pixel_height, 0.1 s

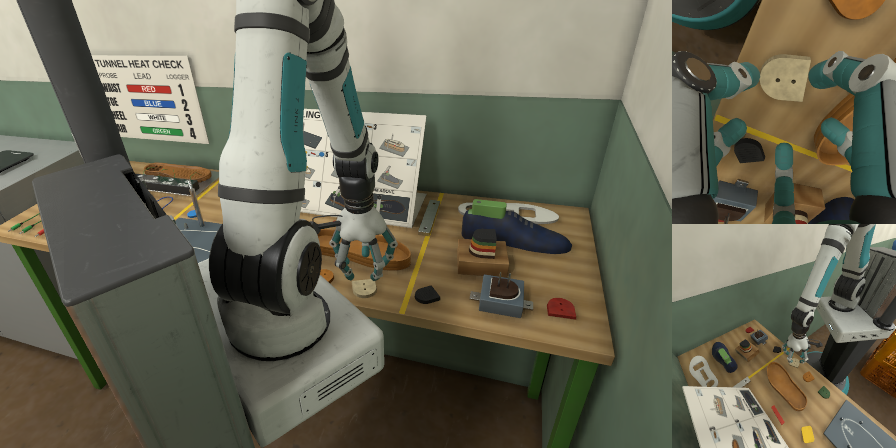R 13 617 782, 2 100 1, 70 -2 72, 71, tips 0 -44 146, 41 -13 146, 25 35 146, -25 35 146, -41 -13 146. Camera 692, -4 54 84, 100 8 0

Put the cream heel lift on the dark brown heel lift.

R362270055499500502501t500500500i499500500m500500500r500500500l500500500
